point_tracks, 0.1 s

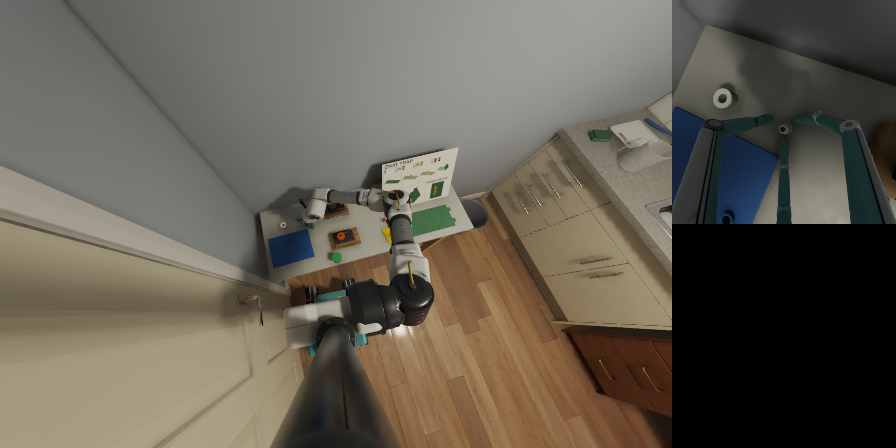R -186 -21 1284, -34 15 93, 94 -4 35, 39, tips 0 -25 200, 23 13 200, -22 13 199. Camera 1212, 0 -36 -93
0: (307.1, 215.6, 1.173)
1: (297.4, 219.6, 1.274)
2: (307.5, 219.2, 1.294)
3: (0.000, -0.025, 0.200)
4: (0.023, 0.013, 0.200)
5: (-0.022, 0.013, 0.199)

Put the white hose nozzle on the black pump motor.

0: (303.2, 213.2, 1.173)
1: (298.5, 222.5, 1.279)
2: (307.1, 217.1, 1.295)
3: (0.000, -0.025, 0.199)
4: (0.022, 0.013, 0.200)
5: (-0.023, 0.013, 0.199)
